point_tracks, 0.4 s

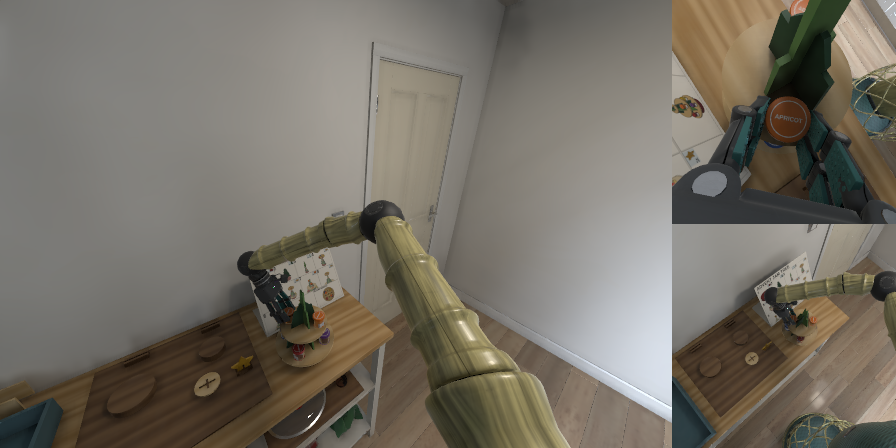R -191 333 842, 46 85 27, -20 39 -90, 43. Camera 829, 0 -92 -40
0: (266.8, 286.9, 0.810)
1: (287.3, 305.5, 0.870)
2: (280.6, 318.0, 0.814)

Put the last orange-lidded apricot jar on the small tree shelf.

0: (266.9, 286.9, 0.810)
1: (288.2, 304.1, 0.877)
2: (279.8, 319.5, 0.808)
